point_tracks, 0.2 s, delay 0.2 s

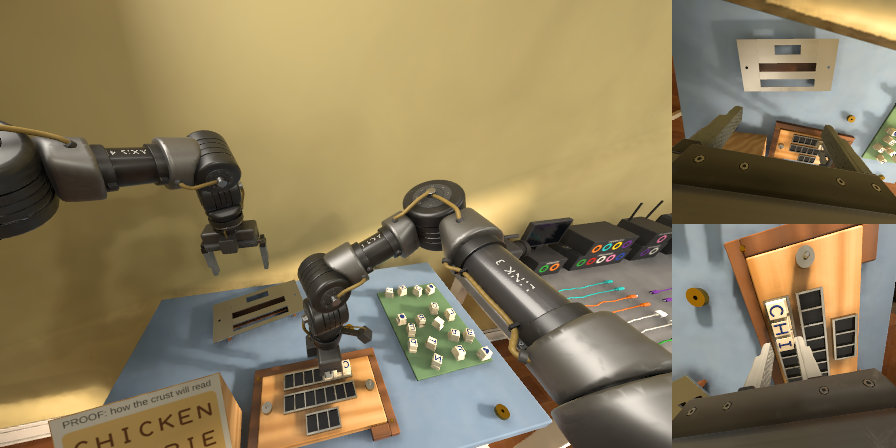R -21 346 552, 0 84 54, 19 53 -83, 31. L -240 107 568, 0 84 54, 98 -10 16, 110. Base. Camera 659, 0 -84 -54
0: (325.3, 335.3, 0.487)
1: (324.8, 352.8, 0.573)
2: (328.0, 374.4, 0.531)
10: (228.3, 225.7, 0.504)
11: (266.8, 262.0, 0.578)
12: (213.0, 268.8, 0.558)
base: (0.000, 0.000, 0.000)

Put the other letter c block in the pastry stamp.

0: (353.4, 307.7, 0.523)
1: (347.9, 328.2, 0.608)
2: (354.9, 346.1, 0.567)
10: (228.3, 225.7, 0.503)
11: (266.8, 262.0, 0.578)
12: (213.0, 268.8, 0.557)
